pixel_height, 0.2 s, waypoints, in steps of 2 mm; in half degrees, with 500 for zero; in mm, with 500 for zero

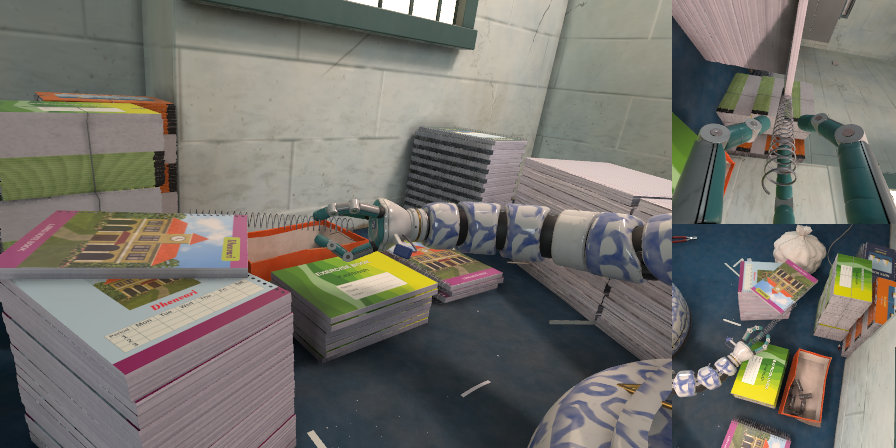R 0 242 697, -98 0 -19, -7 -93 36, 37, tips 0 -26 146, 23 13 147, -22 13 146. Camera 480, 3 33 94, 100 -9 0

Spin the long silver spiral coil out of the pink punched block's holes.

R323223119438500489499t500500500i500500500m500500500
